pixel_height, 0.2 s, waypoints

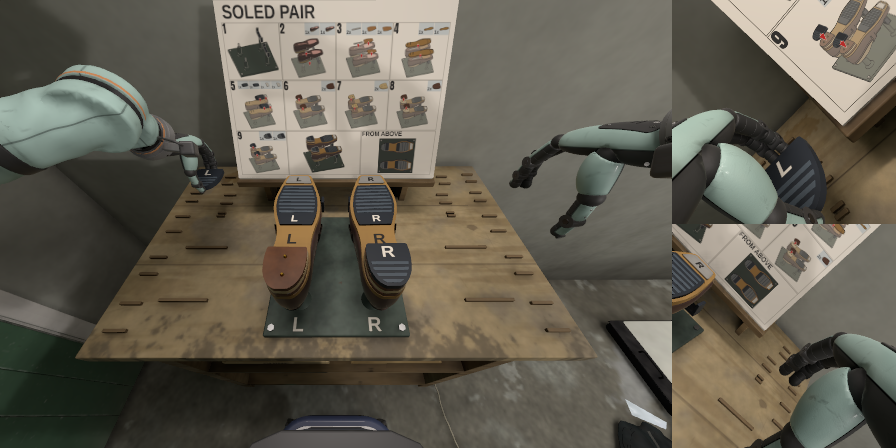R 243 188 193, 0 100 0, 0 0 100, 68, tips 12 -1 105, 18 80 106, 3 79 106. L -267 290 370, 0 100 2, 4 2 -100, 53, tips 13 -8 105, 18 -73 105, 4 -74 105. Base. Head 0 33. Camera 421, 0 76 65, 100 0 0

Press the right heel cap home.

R538201233500500500501t500501500i500500500m500500500 L211180151499501499485t499486499i500509500m500505499 B500500500 E499499
